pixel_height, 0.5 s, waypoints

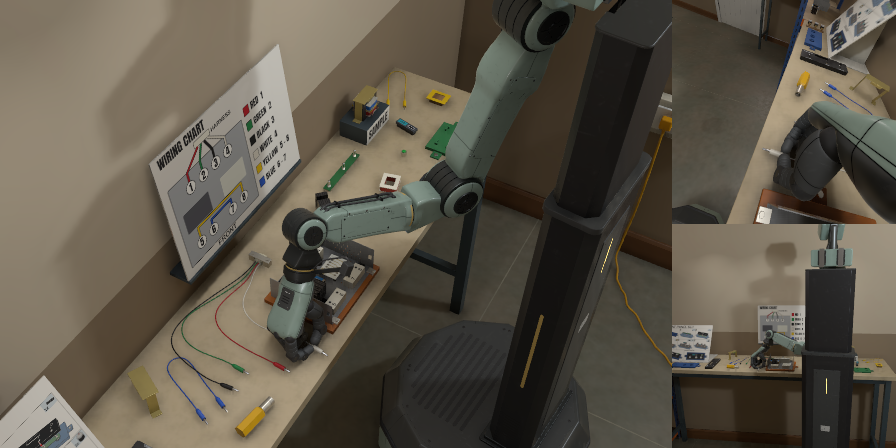R -44 1470 1037, 32 95 -1, -61 20 -76, 0, tips 22 44 129, 25 65 131, 8 53 82, -13 48 73. Base. Camera 1472, 0 73 69, 100 0 0

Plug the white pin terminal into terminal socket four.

R311344011t501506497i501494497m500501494r500502495 B500500500
